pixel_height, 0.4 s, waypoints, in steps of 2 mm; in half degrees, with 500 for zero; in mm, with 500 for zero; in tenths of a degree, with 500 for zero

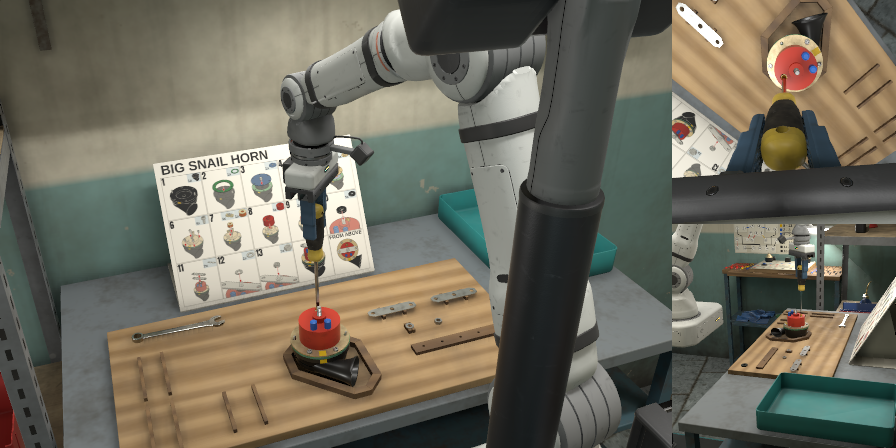R -42 566 987, 1 100 -1, -35 0 -94, 31. Base. Camera 1704, -1 50 87, 100 1 0

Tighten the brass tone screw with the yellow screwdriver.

R314226568500610499490
